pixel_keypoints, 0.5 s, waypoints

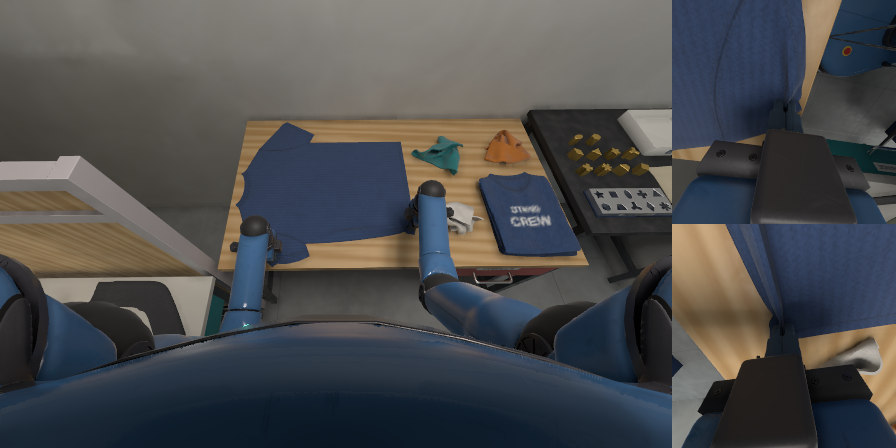R 282 9 964, 0 45 89, -2 -89 45, 4. L -219 114 904, 0 45 89, 1 89 -45, 5. Base. Head 0 63. Camera 1686, 0 -45 -89

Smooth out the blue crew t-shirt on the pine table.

R585490482576515486576511481 L426540474434566474436552479 B500500500
